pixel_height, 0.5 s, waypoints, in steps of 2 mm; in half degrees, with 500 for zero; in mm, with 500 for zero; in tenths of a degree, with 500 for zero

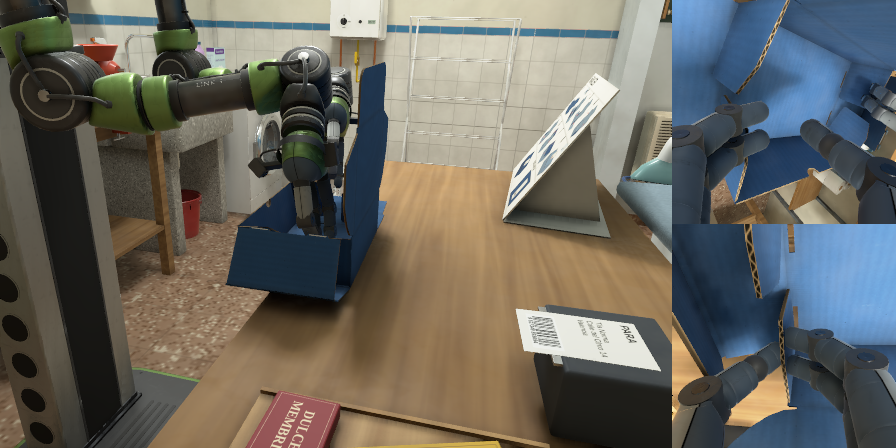R -17 276 629, 18 97 -19, 25 14 96, 0, tips 0 -7 145, 12 7 146, -12 7 145. L -1 245 855, -1 78 -62, 0 -62 -78, 23, tips 0 21 145, 12 -20 147, -12 -18 146. Base. Camera 1206, 1 37 93, 100 -3 0

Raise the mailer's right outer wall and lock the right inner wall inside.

R319242463500500500500t500524486i500481491m500482491 L336179476500500500503t500500499i500500500m500493502 B500500500
